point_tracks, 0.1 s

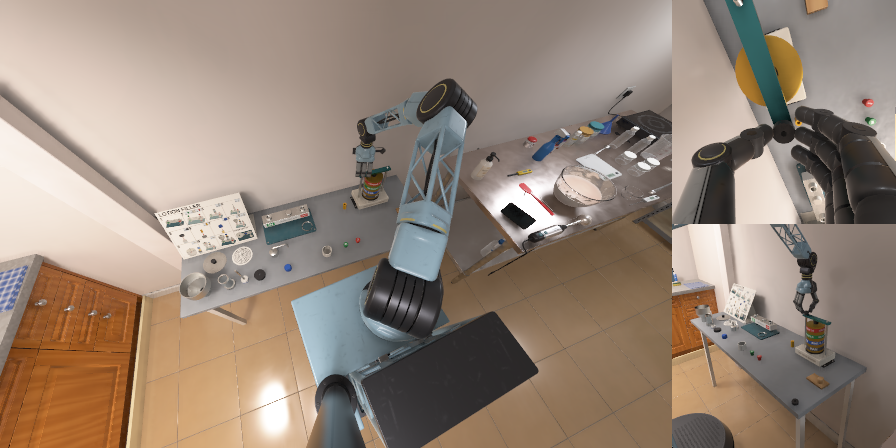R 150 -300 1258, 0 52 86, -4 86 -52, 28, tips 0 -27 176, 30 23 177, 0 25 178, -30 22 177. Camera 1202, 0 -52 -85
0: (364.0, 152.8, 1.155)
1: (361.6, 166.5, 1.270)
2: (361.8, 172.7, 1.246)
3: (0.000, -0.027, 0.176)
4: (0.030, 0.023, 0.177)
5: (0.000, 0.025, 0.178)
6: (-0.030, 0.022, 0.177)

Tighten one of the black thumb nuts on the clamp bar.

0: (364.2, 152.7, 1.156)
1: (362.6, 167.6, 1.266)
2: (360.9, 171.4, 1.251)
3: (0.000, -0.015, 0.172)
4: (0.030, 0.019, 0.176)
5: (0.000, 0.019, 0.176)
6: (-0.030, 0.019, 0.177)
